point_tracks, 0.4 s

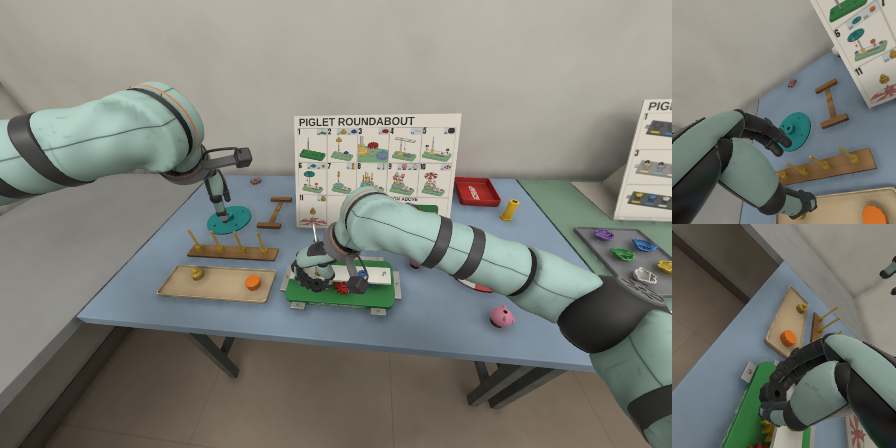R -39 115 463, 5 74 67, -95 -17 25, 20, tips 13 21 105, 20 53 105, 6 54 105. L -208 -32 443, 5 75 66, 38 60 -70, 50, tips 12 -8 105, 20 -71 105, 5 -71 105. Base. Head 11 26. Camera 469, -5 -74 -67
0: (307.2, 239.1, 0.383)
1: (324.5, 284.8, 0.458)
2: (305.4, 280.0, 0.468)
3: (0.013, 0.021, 0.105)
4: (0.020, 0.053, 0.105)
5: (0.006, 0.054, 0.105)
10: (193.7, 142.5, 0.363)
11: (223.4, 216.5, 0.418)
12: (221.6, 195.6, 0.467)
13: (0.012, -0.008, 0.105)
14: (0.020, -0.071, 0.105)
15: (0.005, -0.071, 0.105)
base: (0.000, 0.000, 0.000)
head: (0.189, 0.457)

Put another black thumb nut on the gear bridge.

0: (328.4, 245.5, 0.368)
1: (338.7, 291.2, 0.444)
2: (326.5, 287.2, 0.452)
3: (0.014, 0.032, 0.102)
4: (0.019, 0.048, 0.104)
5: (0.006, 0.047, 0.103)
10: (193.7, 142.5, 0.363)
11: (223.5, 216.5, 0.418)
12: (221.6, 195.6, 0.467)
14: (0.020, -0.070, 0.105)
15: (0.005, -0.070, 0.105)
